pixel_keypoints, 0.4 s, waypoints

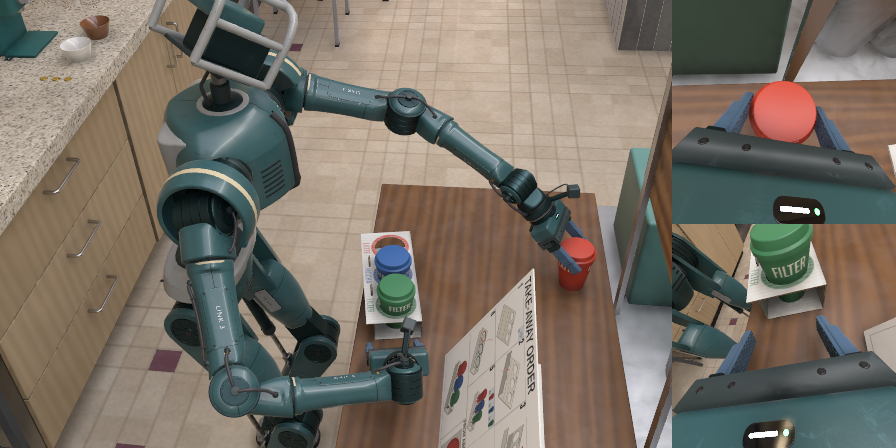R 116 251 1580, -3 -15 99, 100 -7 2, 85. L 529 68 1692, 68 71 20, -42 59 -69, 81. Base. Camera 1250, -6 -77 -64

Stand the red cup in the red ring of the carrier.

L696457488723539488736501484 B500500500
